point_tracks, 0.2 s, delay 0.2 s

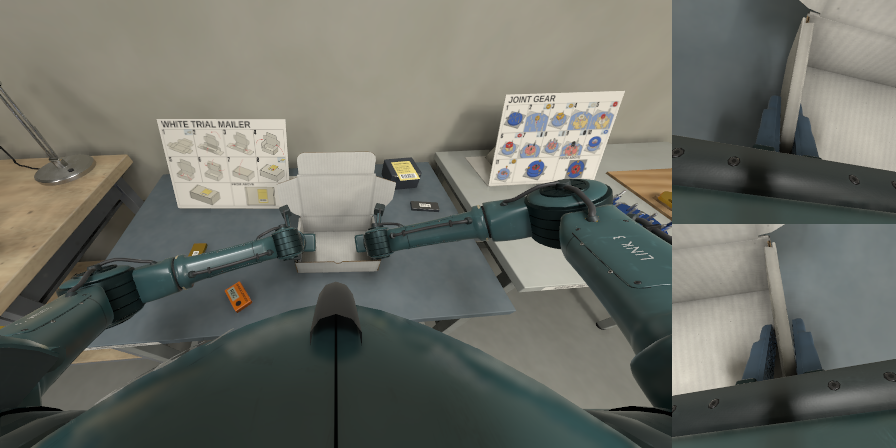R 120 52 707, 11 5 99, 98 -14 -10, 19. L -112 57 701, -2 7 100, 100 -2 2, 9. Base. Head 0 50. Camera 601, 0 -65 -76
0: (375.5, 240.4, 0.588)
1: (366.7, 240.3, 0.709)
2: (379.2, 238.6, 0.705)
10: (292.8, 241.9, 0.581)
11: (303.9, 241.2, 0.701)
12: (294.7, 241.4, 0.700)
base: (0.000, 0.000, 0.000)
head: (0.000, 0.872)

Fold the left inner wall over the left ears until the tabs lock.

0: (376.7, 239.7, 0.586)
1: (364.8, 239.4, 0.708)
2: (384.1, 237.2, 0.701)
10: (293.4, 240.5, 0.578)
11: (310.8, 239.0, 0.698)
12: (288.7, 239.3, 0.697)
